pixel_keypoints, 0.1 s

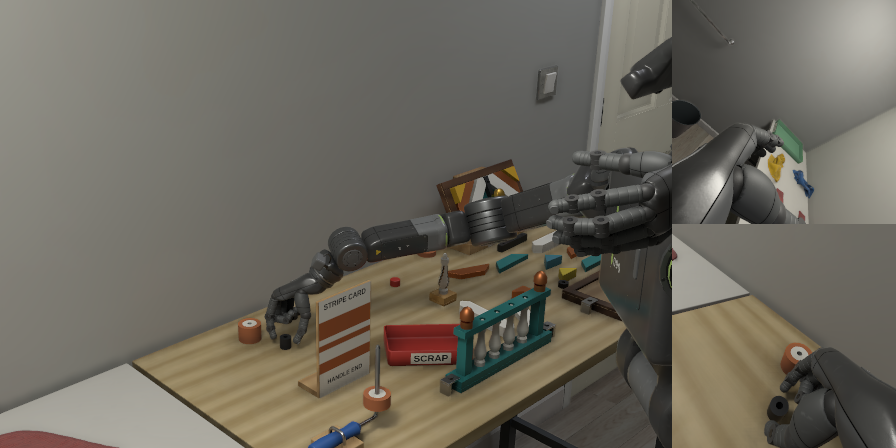R -105 228 1882, -14 99 4, -92 -14 36, 23, tips 15 19 124, 15 72 125, 6 43 74, -10 41 66, -21 39 60. L 244 -41 945, -91 -6 42, 39 -51 77, 96, tips 15 12 123, 21 -106 124, 4 -106 125, -13 -107 122, -28 -104 102. Base. Camera 942, 0 -93 -37

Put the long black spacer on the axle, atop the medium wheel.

R456580501457669501441664500t500504500i500496500m500500500r500500500l500500500 L854448500 B500500500
